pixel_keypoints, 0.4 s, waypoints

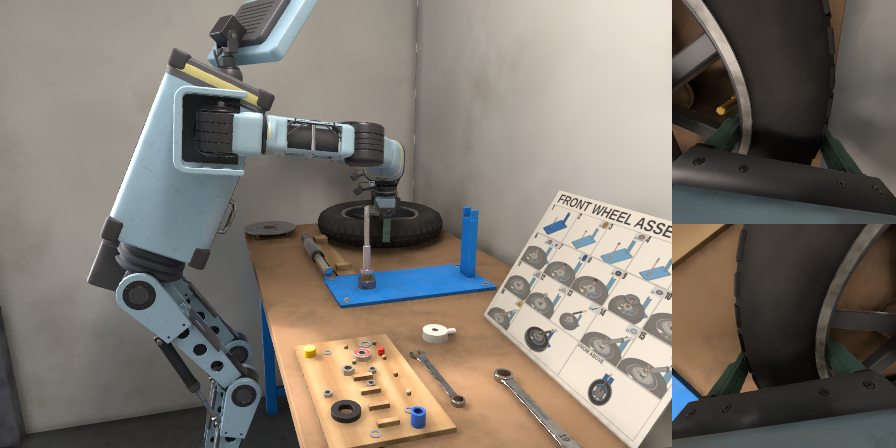R 150 30 1499, 0 97 24, -1 -24 97, 92. L 147 -48 1817, 0 97 24, -1 -24 97, 92. Base. Camera 449, -2 -97 -25

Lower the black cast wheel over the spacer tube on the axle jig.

R549371469550436473546428469 L539362476537409475539414480 B500500500
